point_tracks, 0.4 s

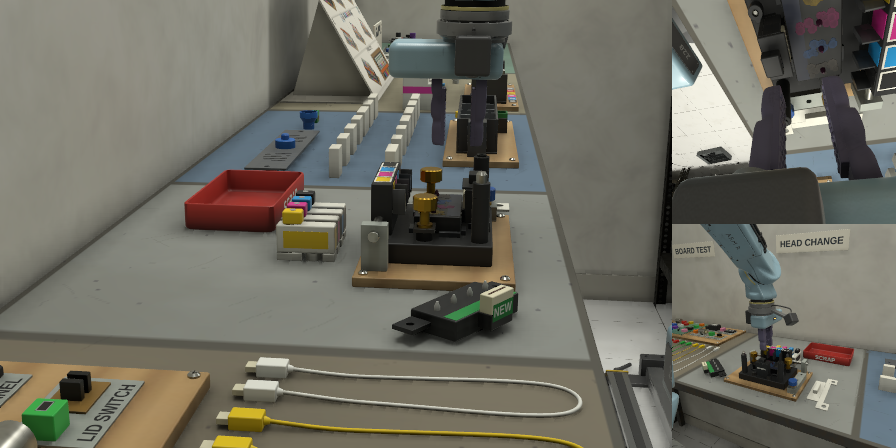R 129 -88 941, 0 96 27, -99 -4 13, 24. Base. Camera 1141, -1 -96 -27
0: (473.9, 3.5, 0.908)
1: (491.9, 131.9, 0.938)
2: (446.0, 130.7, 0.944)
base: (0.000, 0.000, 0.000)

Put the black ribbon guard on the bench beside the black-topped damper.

0: (489.1, 37.5, 0.911)
1: (507.3, 164.3, 0.940)
2: (461.4, 163.2, 0.946)
